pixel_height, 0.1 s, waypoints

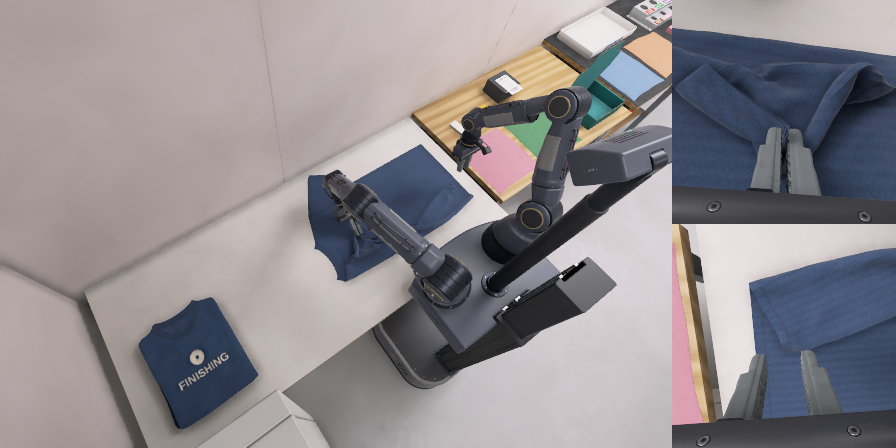R 553 1196 900, 12 98 -18, -82 0 -57, 27. L 140 1323 666, 44 61 -66, -83 -1 -56, 4. Base. Camera 1355, 4 88 47, 100 -4 0

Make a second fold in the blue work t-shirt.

R456176089512500509513 L357231032502500500496 B500500500
